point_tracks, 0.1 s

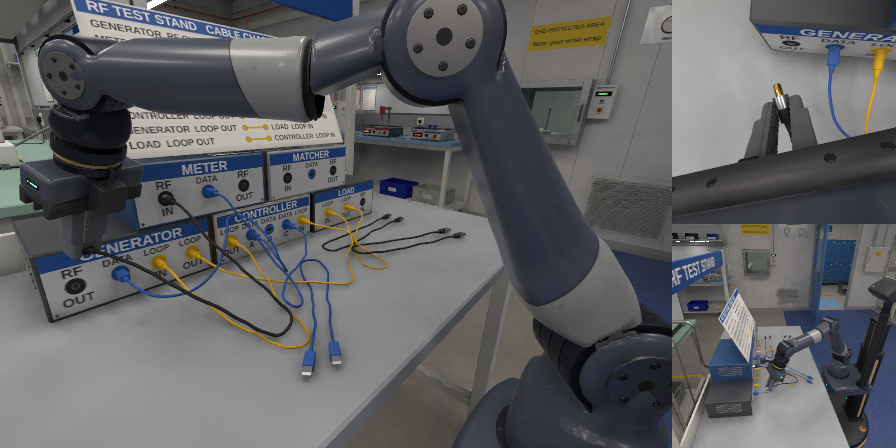R -335 28 433, -40 81 44, 35 -31 88, 15. Base. Camera 319, 2 -94 -33
0: (88.1, 163.6, 0.380)
1: (68.3, 248.7, 0.418)
2: (95.5, 239.1, 0.448)
base: (0.000, 0.000, 0.000)

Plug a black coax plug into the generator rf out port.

0: (73.3, 206.6, 0.387)
1: (69.2, 279.2, 0.442)
2: (92.1, 271.9, 0.462)
